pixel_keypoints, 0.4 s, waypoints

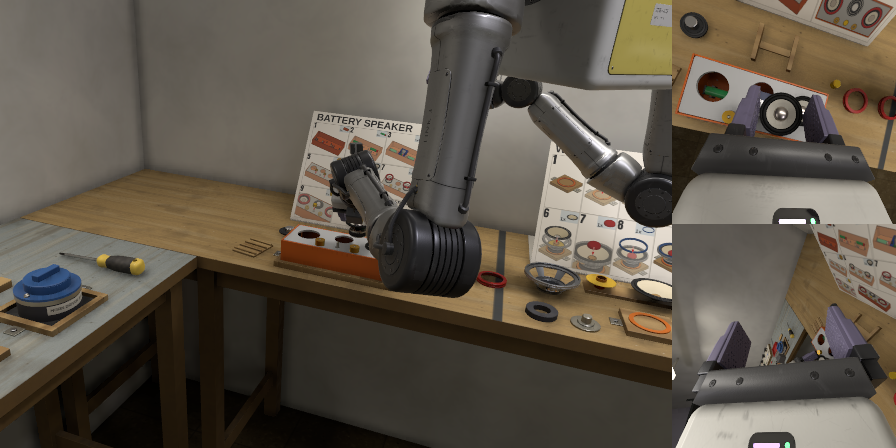R 224 -278 1157, -88 -3 47, 34 66 68, 94. L 49 -23 1101, 9 37 93, 98 13 -15, 54. Base. Camera 519, 7 -93 -37

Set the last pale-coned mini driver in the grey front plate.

R657302500 L481433538495471541463468529 B500500500
